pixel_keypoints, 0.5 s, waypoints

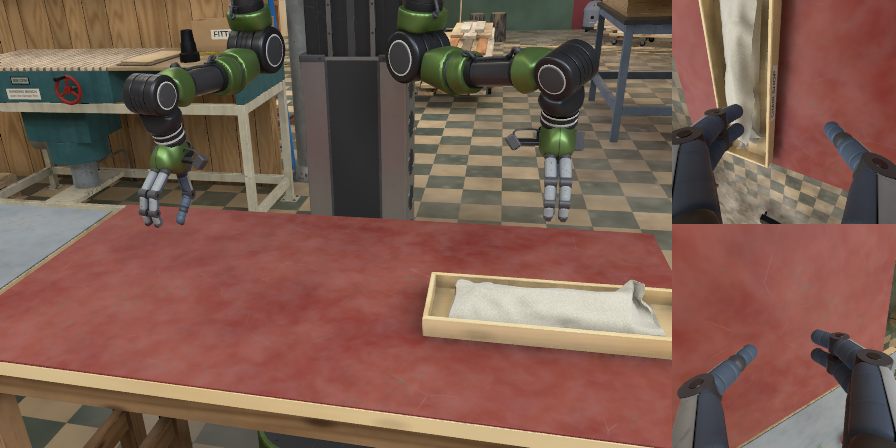R -324 -13 1186, -11 99 10, -43 4 -90, 59, tips 0 -39 146, 12 38 146, -12 37 147. L 370 -24 1051, -3 100 9, 25 -8 97, 89, tips 0 54 146, 12 -52 147, -12 -52 147. Base. Camera 559, -5 -91 -41

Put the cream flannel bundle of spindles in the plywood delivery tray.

done
